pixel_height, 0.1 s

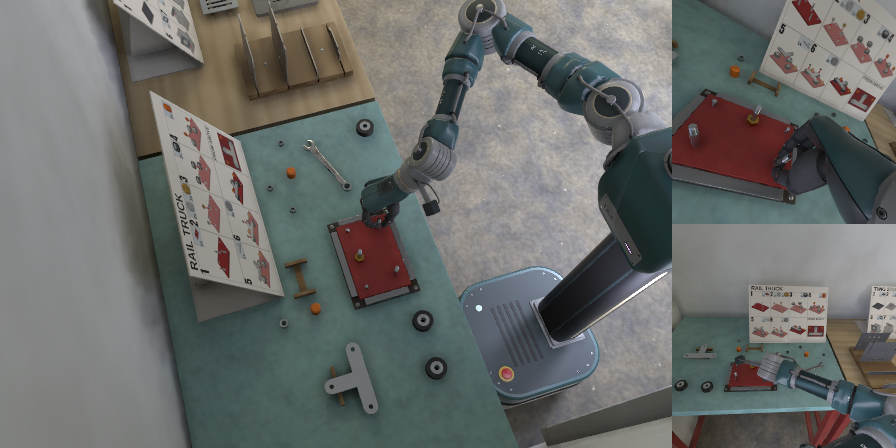R 92 1206 561, 1 99 -15, -100 -1 -9, 5, tips 15 32 124, 16 59 125, 7 45 62, -10 43 56, -22 41 51. Base. Camera 1245, 0 91 42, 100 0 0

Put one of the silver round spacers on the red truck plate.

R376223034500500500495t501512497i502490497m500499501r499500500l501499501 B500500500
